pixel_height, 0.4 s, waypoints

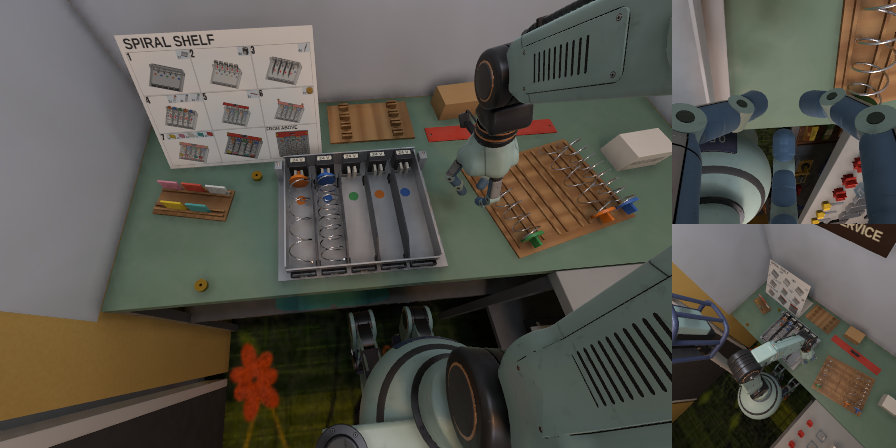R 288 467 296, 24 97 -9, 92 -25 -29, 27, tips 0 -22 147, 19 11 147, -19 11 147. Base. Camera 602, 0 90 43, 100 0 0

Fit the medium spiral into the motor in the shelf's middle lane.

R534205129497587495499t500500500i500500500m500500500 B500500500
